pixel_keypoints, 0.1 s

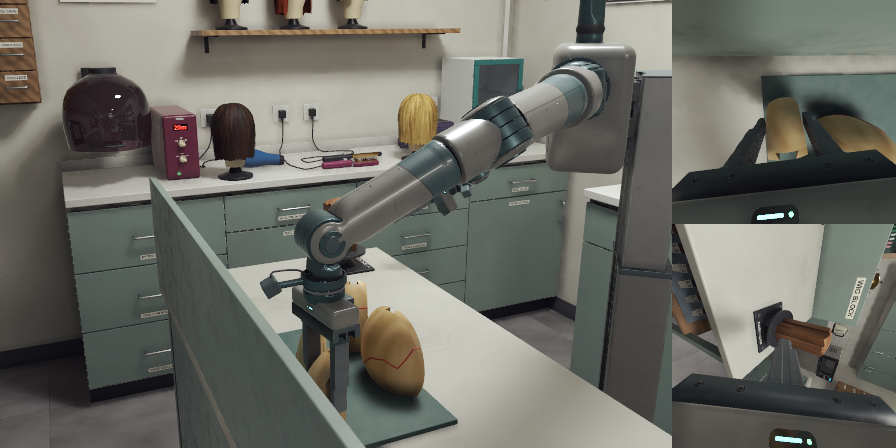R 163 -18 1819, -85 52 3, -50 -81 -31, 0. L -16 267 1038, 1 96 28, -52 -24 82, 68. Base. Camera 635, -1 -96 -28

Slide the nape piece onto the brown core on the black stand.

R594455500 L488646500480738489498763512 B500500500
